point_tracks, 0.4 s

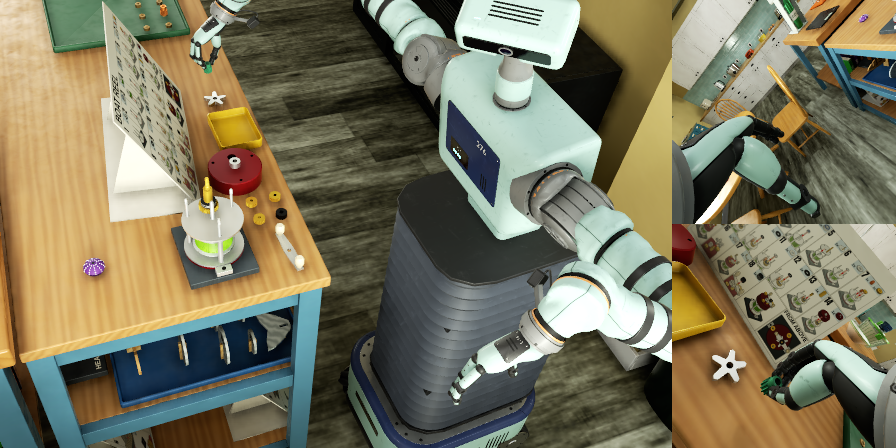R -318 -399 1870, -7 68 73, -86 33 -40, 7, tips 13 29 104, 20 51 106, 5 47 104. L 215 230 1098, -7 68 73, 91 -25 33, 81, tips 13 10 103, 18 -89 104, 3 -90 105. Base. Camera 1188, 8 -68 -73
0: (203.6, 18.4, 1.782)
1: (211.1, 59.9, 1.875)
2: (201.2, 62.5, 1.864)
3: (0.013, 0.029, 0.104)
4: (0.020, 0.051, 0.106)
5: (0.005, 0.047, 0.104)
10: (503.1, 334.0, 1.011)
11: (512.6, 370.9, 1.114)
12: (453.6, 392.8, 1.081)
13: (0.013, 0.010, 0.103)
14: (0.018, -0.089, 0.104)
15: (0.003, -0.090, 0.105)
base: (0.000, 0.000, 0.000)

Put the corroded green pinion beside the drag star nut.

0: (204.2, 25.1, 1.816)
1: (210.3, 65.8, 1.907)
2: (202.9, 67.8, 1.899)
3: (0.015, 0.040, 0.101)
4: (0.018, 0.039, 0.102)
5: (0.005, 0.046, 0.104)
10: (503.3, 334.6, 1.010)
11: (512.7, 371.3, 1.114)
12: (453.8, 393.3, 1.081)
